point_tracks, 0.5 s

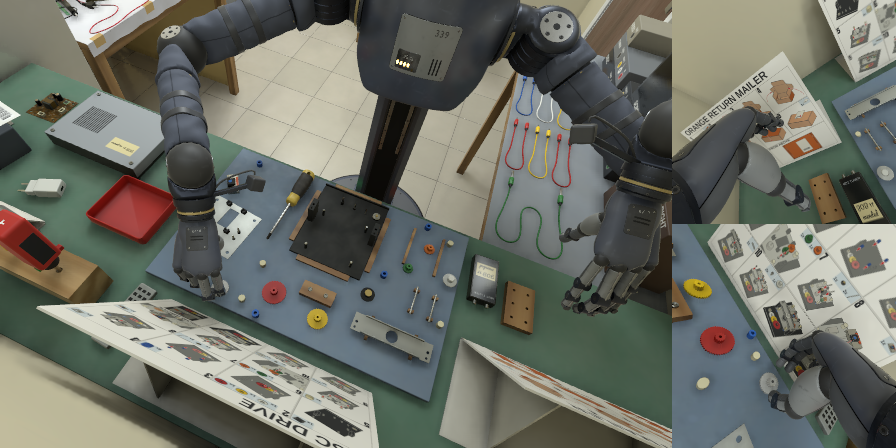R -225 102 684, -10 57 81, 13 82 -56, 34, tips 15 22 124, 24 71 125, 6 71 125, -10 40 66, -21 39 60. L 353 67 546, -10 53 84, 26 -80 54, 96, tips 15 12 123, 21 -106 124, 4 -106 125, -13 -107 122, -28 -104 102. Camera 708, 10 -53 -84
0: (203.6, 243.8, 0.586)
1: (216.9, 264.5, 0.699)
2: (215.3, 290.2, 0.669)
3: (0.015, 0.022, 0.124)
4: (0.024, 0.071, 0.125)
5: (0.006, 0.071, 0.125)
6: (-0.010, 0.040, 0.066)
7: (-0.021, 0.039, 0.060)
10: (631.6, 225.9, 0.445)
11: (565.5, 236.2, 0.578)
12: (572.2, 302.9, 0.515)
13: (0.015, 0.012, 0.123)
14: (0.021, -0.106, 0.124)
15: (0.004, -0.106, 0.125)
16: (-0.013, -0.107, 0.122)
17: (-0.028, -0.104, 0.102)

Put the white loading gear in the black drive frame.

0: (204.6, 247.8, 0.595)
1: (217.5, 267.8, 0.708)
2: (215.9, 293.3, 0.677)
4: (0.024, 0.070, 0.125)
10: (631.6, 225.7, 0.445)
11: (565.4, 236.0, 0.578)
12: (572.2, 302.7, 0.515)
